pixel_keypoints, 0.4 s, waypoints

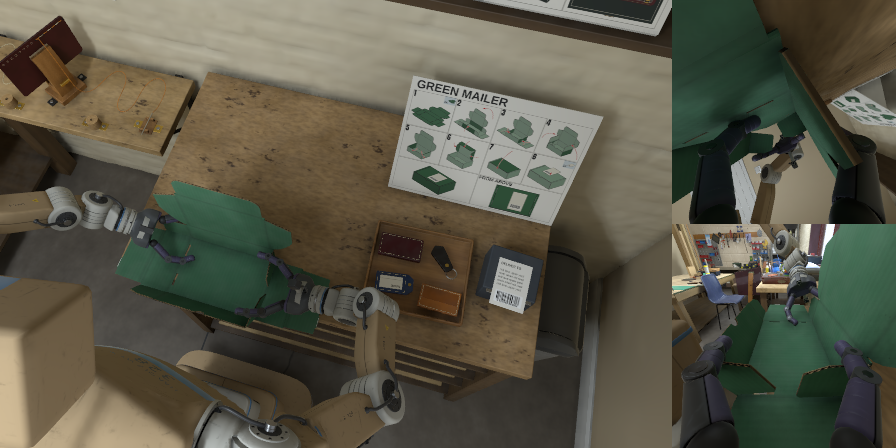R -189 133 1184, -94 -19 27, 29 -87 41, 122, tips 0 -70 146, 0 69 147. L -344 48 1272, 86 34 39, 37 -93 -1, 55, tips 0 36 146, 0 -35 147. Base. Camera 2073, 0 -40 -92

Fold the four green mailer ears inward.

R465604505408622510426552501t500513500i500487500 L309506504365506504353553505t500495500i500492501 B500500500
